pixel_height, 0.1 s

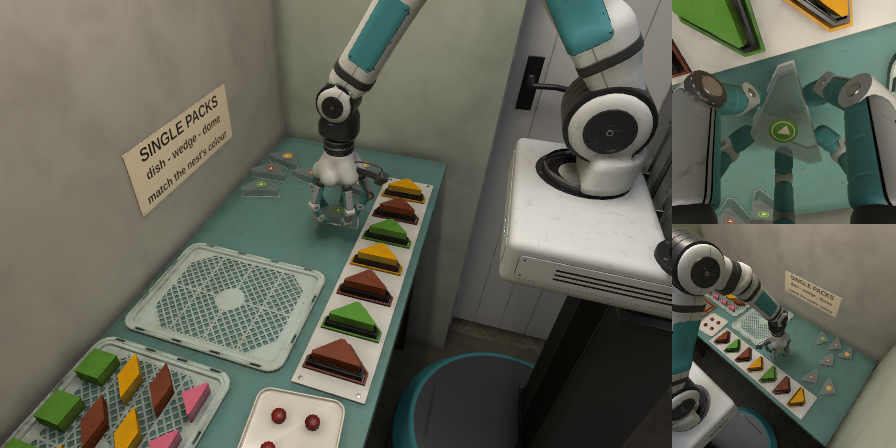R 5 586 781, 0 100 0, -100 0 -3, 55, tips 0 -35 146, 34 -11 146, 21 28 146, -21 29 146, -33 -11 146. Base. Camera 662, 0 62 78, 100 0 0

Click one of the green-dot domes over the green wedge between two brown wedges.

R341229075499501500486t500507497i488504495m492491496r507491495l513505495 B500500500
